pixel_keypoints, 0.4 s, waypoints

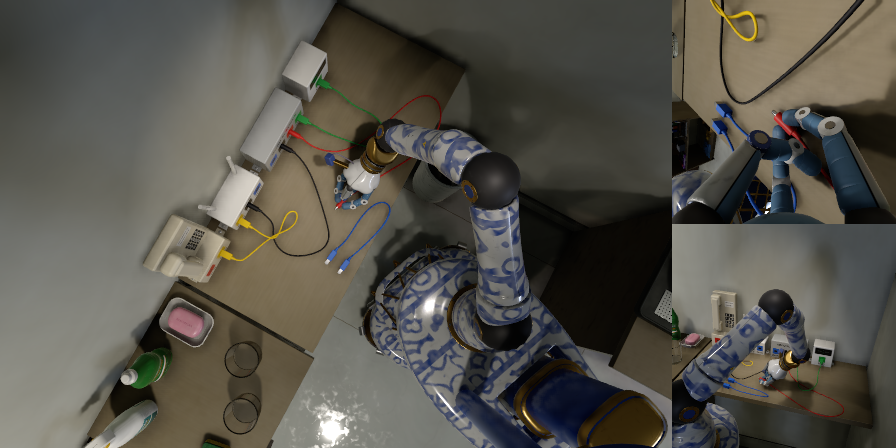R 15 -56 1358, -44 54 71, 53 -48 70, 18, tips 0 29 102, 10 1 145, -12 1 146. Base. Camera 1360, -1 -11 -99

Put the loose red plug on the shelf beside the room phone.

R518437463490478470496473462t500500501i484499492m516498492
